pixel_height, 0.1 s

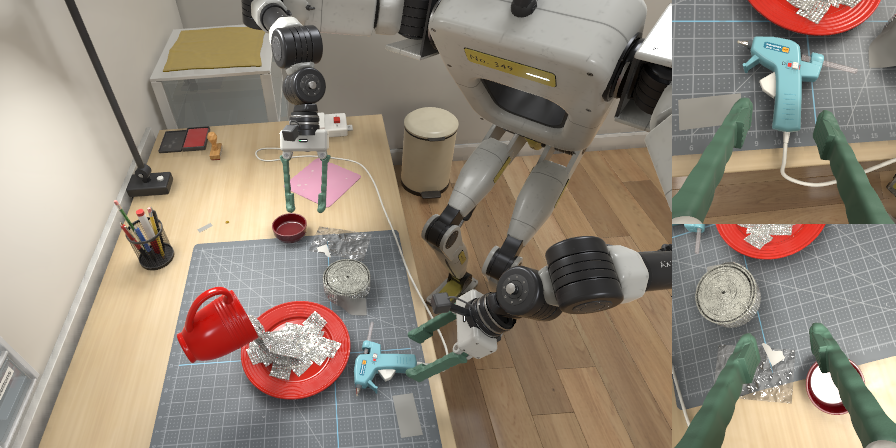R -100 693 758, -3 83 -56, -100 0 6, 50. L 110 772 436, -59 80 8, 15 1 99, 61. Camera 837, -4 70 71, 100 5 0

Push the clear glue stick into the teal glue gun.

R305204144 L429343101500500500507
